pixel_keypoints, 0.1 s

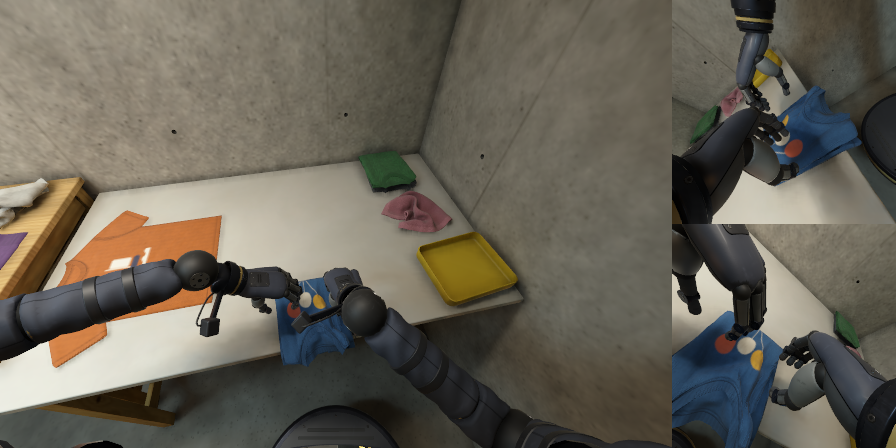R -3 181 632, -3 60 80, -27 -77 57, 45, tips 15 17 124, 21 77 125, 4 76 125, -12 78 122, -27 79 109. L -132 196 620, 8 64 76, -97 23 -10, 45, tips 15 -17 125, 21 -77 126, 4 -77 125, -13 -77 122, -28 -79 109. Base. Head 0 49. Camera 676, 0 -66 -75

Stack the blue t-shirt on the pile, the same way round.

R500575496502623506495588497t501500500i500500500m500500500r500500500l500500500 L425584497427627497456610500t500500499i500500501m500500500r500500500l500500500 B500500500
